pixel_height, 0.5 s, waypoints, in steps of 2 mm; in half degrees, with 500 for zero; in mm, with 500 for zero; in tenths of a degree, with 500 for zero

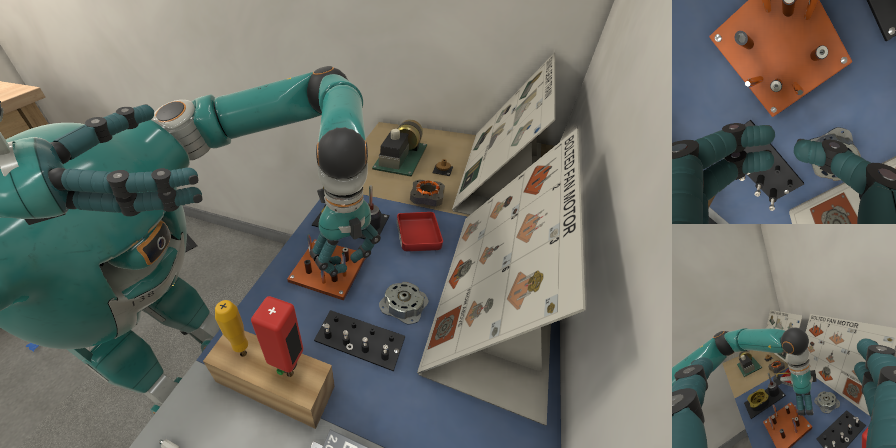R -196 174 334, 82 9 57, 55 16 -82, 126, tips 0 -75 146, 12 74 147, -12 74 147. L -10 494 451, -1 100 1, 89 0 45, 15, tips 0 17 129, 12 -15 131, -12 -15 130. Base. Camera 1387, -4 66 75, 100 6 0

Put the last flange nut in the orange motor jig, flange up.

R158146606 L350319437499459499501t500500500i500500500m500500500 B500500500
